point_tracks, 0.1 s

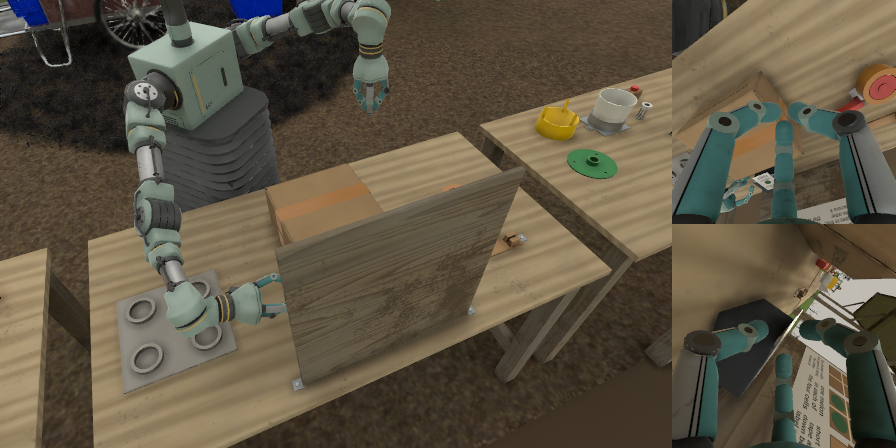R -104 173 986, 86 -7 51, 29 -75 -60, 34, tips 0 -25 147, 22 13 147, -22 12 147. L 96 -327 1146, 5 68 73, 91 -32 24, 10, tips 0 14 146, 11 -6 146, -11 -6 147. Base. Camera 921, -2 -68 -73
0: (243.1, 303.9, 0.925)
1: (289.1, 302.5, 1.002)
2: (294.3, 287.9, 0.969)
3: (0.000, -0.025, 0.147)
4: (0.022, 0.013, 0.147)
5: (-0.022, 0.012, 0.147)
10: (369.9, 64.3, 1.058)
11: (374.1, 104.5, 1.149)
12: (364.5, 107.2, 1.142)
13: (0.000, 0.014, 0.146)
14: (0.011, -0.006, 0.146)
15: (-0.011, -0.006, 0.147)
base: (0.000, 0.000, 0.000)

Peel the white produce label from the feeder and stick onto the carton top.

0: (248.7, 301.4, 0.929)
1: (294.0, 300.2, 1.007)
2: (299.4, 285.5, 0.974)
4: (0.022, 0.012, 0.147)
5: (-0.022, 0.013, 0.147)
10: (369.9, 64.6, 1.059)
11: (374.1, 104.7, 1.150)
12: (364.5, 107.4, 1.143)
13: (0.000, 0.013, 0.146)
15: (-0.011, -0.007, 0.146)
